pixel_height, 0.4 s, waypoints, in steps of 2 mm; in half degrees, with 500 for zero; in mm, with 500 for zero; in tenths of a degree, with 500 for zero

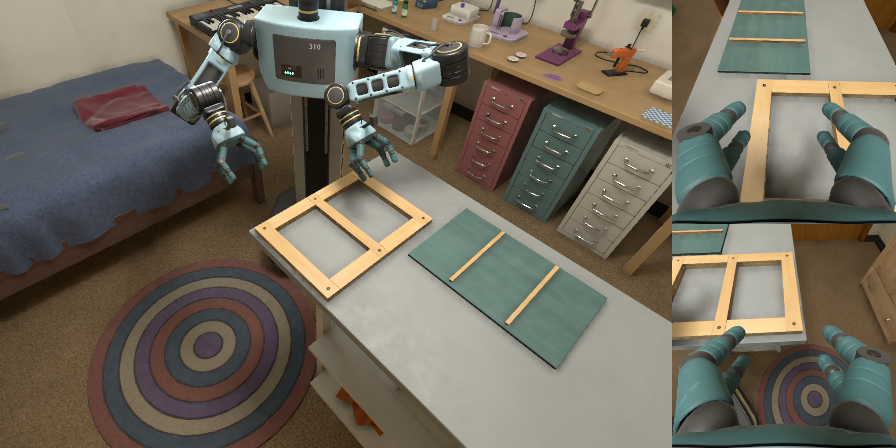R -220 683 831, 49 64 -59, -77 0 -64, 80, tips 19 -48 131, 19 48 131, -19 48 131, -19 -48 131. L 139 683 859, 53 64 -56, -73 0 -69, 79, tips 19 48 131, 19 -48 131, -19 -48 131, -19 48 131. Base. Camera 1625, 2 73 68, 100 -3 0

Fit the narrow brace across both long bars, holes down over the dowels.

done
